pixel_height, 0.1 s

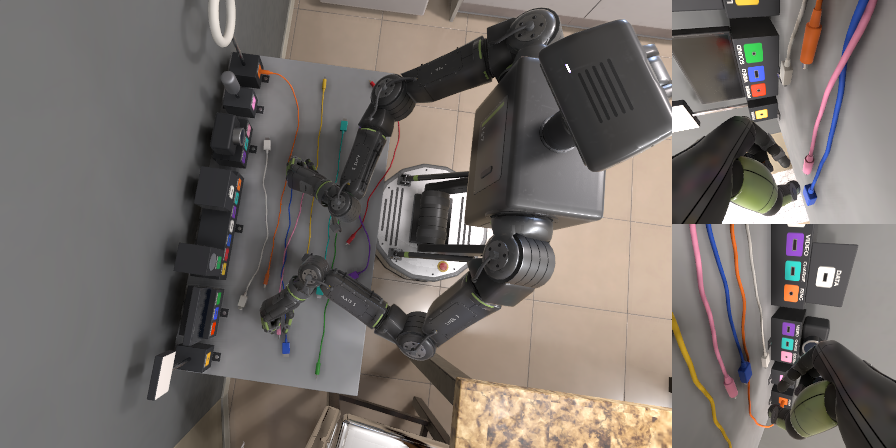R -89 1058 318, -5 58 81, -100 -4 -4, 8, tips 15 31 124, 16 63 126, 6 44 75, -10 40 66, -22 39 59. L -150 1095 -134, 2 58 -82, 100 2 4, 8, tips 15 -30 124, 15 -63 125, 6 -44 74, -10 -40 66, -21 -39 59. Base. Camera 1131, 0 99 14, 100 -1 0

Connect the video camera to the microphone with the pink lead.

R302167052499504500501t500500500i500500500m500500500r500500500l500501500 L277329037500500500499t500500500i500500500m500499499r500500500l499500500 B500500500
